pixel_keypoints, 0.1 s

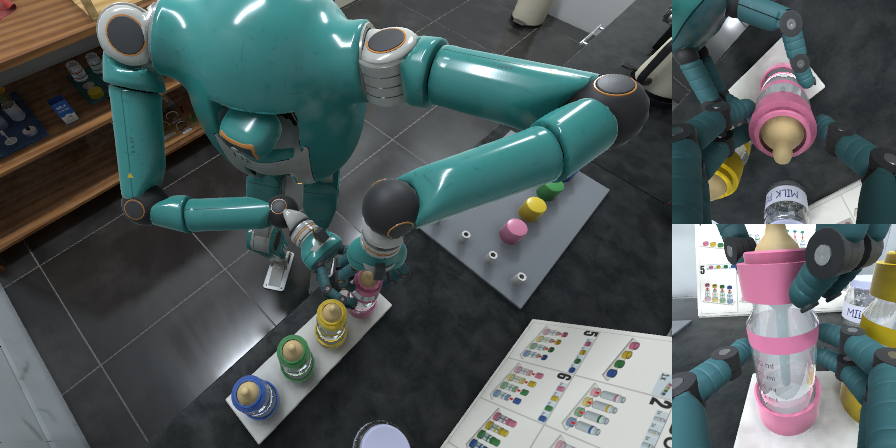R 50 127 688, 70 66 -27, -70 60 -38, 51, tips 0 -34 146, 12 33 147, -12 34 147. L 59 102 636, -4 52 85, 100 2 3, 47, tips 0 32 146, 12 -31 146, -12 -32 147. Base. Camera 1536, 3 -51 -86

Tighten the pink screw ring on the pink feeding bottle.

R482534500533582496515610505t500512497i500492498m500491498 L540537501545583500518582501t500482494i500512496m500514496 B500500500
